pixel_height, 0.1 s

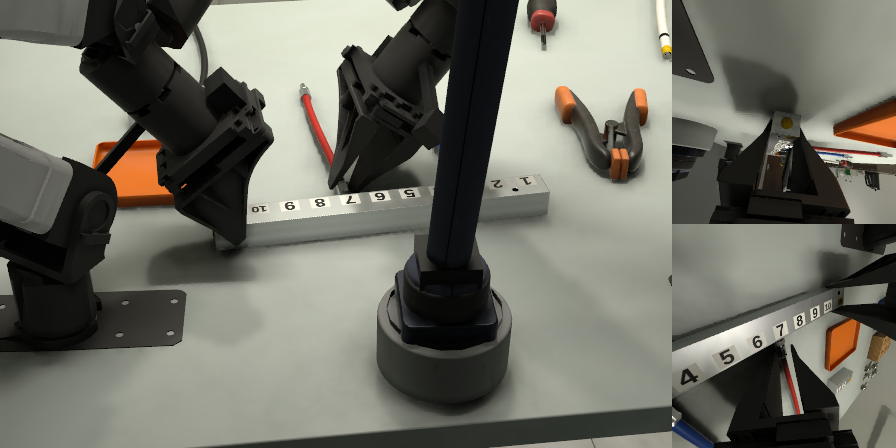R 5 555 856, -60 79 -9, -78 -61 -15, 18. L -97 561 800, 61 78 11, -17 0 99, 30. Camera 578, 0 58 82, 100 1 0

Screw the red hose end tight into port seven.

R349185019495500529500 L230222017500500500490
